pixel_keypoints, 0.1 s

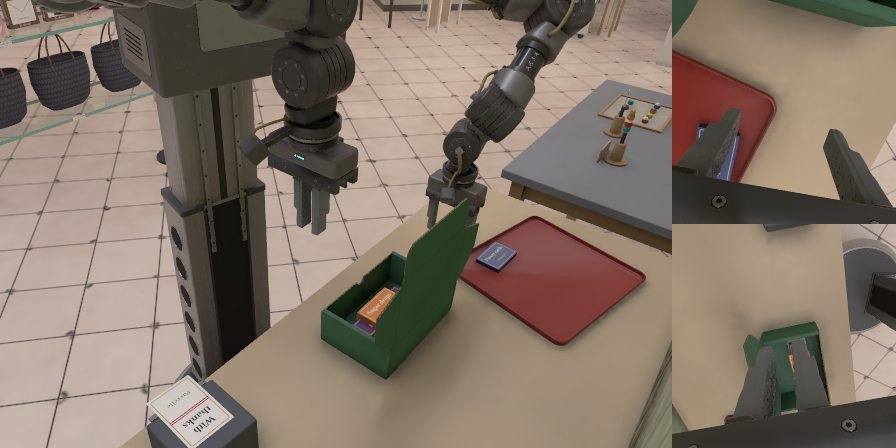R -33 -5 752, -4 82 57, -79 -38 49, 16. L 239 12 1177, -4 82 58, -78 -38 49, 72. Base. Camera 792, 4 -82 -58

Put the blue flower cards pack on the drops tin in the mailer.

R476375500 L644428513615488512653513512 B500500500
